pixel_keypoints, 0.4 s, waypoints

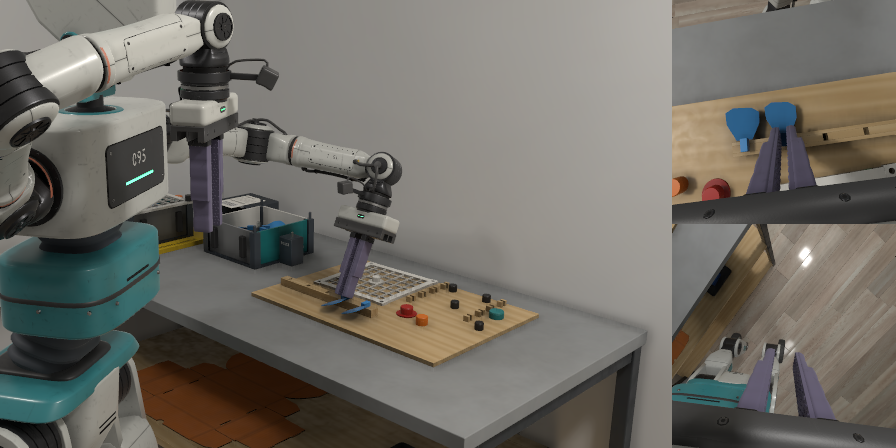R -174 -6 1223, -2 96 27, -23 26 -94, 26. L 18 134 1813, -31 95 -5, -71 -20 67, 9. Base. Camera 1521, 2 -96 -27

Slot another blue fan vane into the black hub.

R370362500 L524482496503566493511569497 B500500500
